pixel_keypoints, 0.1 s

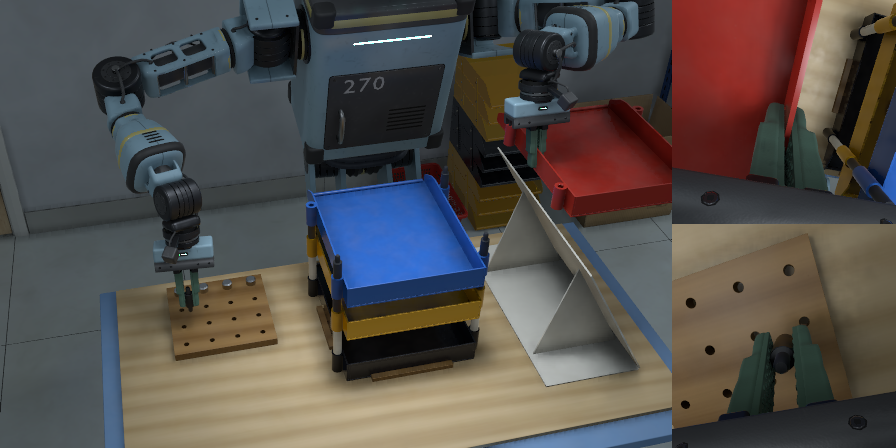R -286 146 1703, 4 92 38, -99 9 -12, 15. L 377 -121 1651, 6 92 38, -97 14 -19, 3. Base. Camera 1240, 0 -80 -60

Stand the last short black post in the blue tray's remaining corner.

R362496493373581493363583494 L698310500693403500701401499 B500500500
